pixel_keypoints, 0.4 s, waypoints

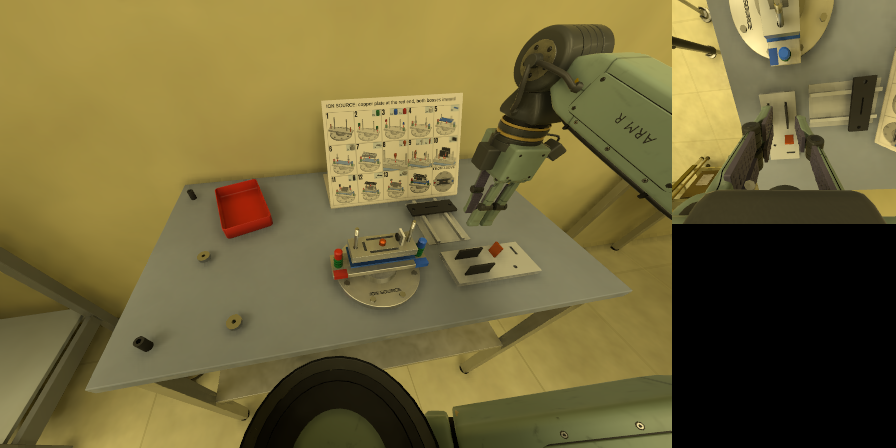R 277 -26 456, -1 73 68, -6 -68 73, 28. Base. Head 2 45. Camera 1329, 0 -70 -71

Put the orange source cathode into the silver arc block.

R685407546653498542651477534 B500500500
